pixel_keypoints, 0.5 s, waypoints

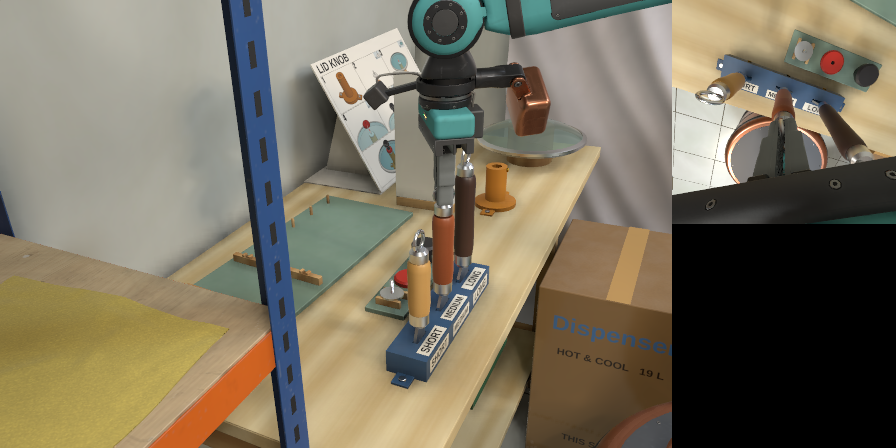R 140 -39 841, 6 90 44, -6 -44 90, 4. Camera 545, -6 -90 -44

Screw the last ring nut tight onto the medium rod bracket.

R607318499610466481601440516
